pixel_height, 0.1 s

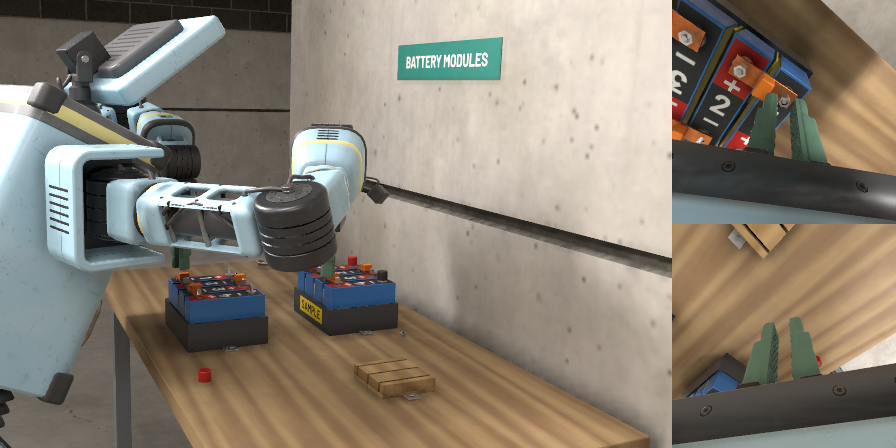R -5 297 1261, 0 100 0, -10 0 -100, 13. L -310 360 1545, 0 100 0, -73 0 68, 14. Base. Camera 495, 0 17 98, 100 -3 0

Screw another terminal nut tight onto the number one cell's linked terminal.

R327268197 L180262135500441500500
